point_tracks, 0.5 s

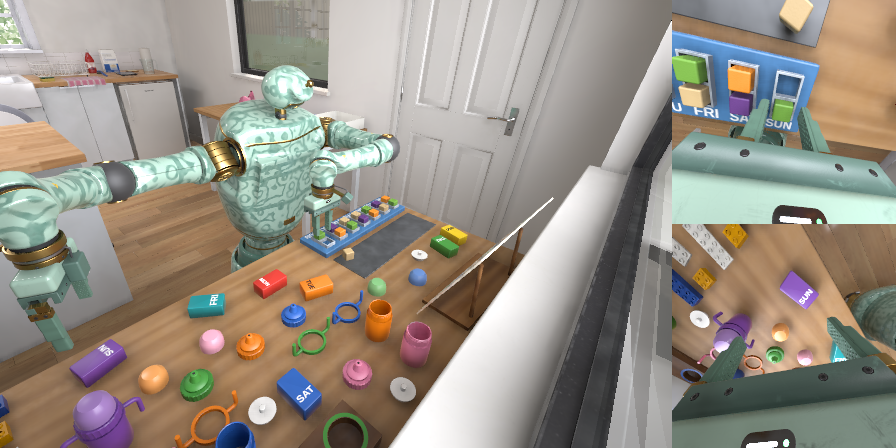R -440 153 546, -3 86 51, -35 -49 80, 110. L -44 15 1030, -3 86 51, -69 35 -63, 40. Base. Camera 1411, 4 -86 -51
0: (42.2, 256.9, 0.484)
1: (60.7, 344.9, 0.494)
2: (83.6, 289.1, 0.598)
10: (321.7, 193.5, 0.968)
11: (314.3, 231.2, 1.011)
12: (327.9, 224.4, 1.049)
base: (0.000, 0.000, 0.000)

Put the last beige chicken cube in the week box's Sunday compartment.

0: (42.6, 257.0, 0.484)
1: (61.0, 345.0, 0.494)
2: (83.9, 289.2, 0.598)
10: (348.7, 206.9, 0.921)
11: (337.8, 244.4, 0.970)
12: (354.9, 239.6, 0.995)
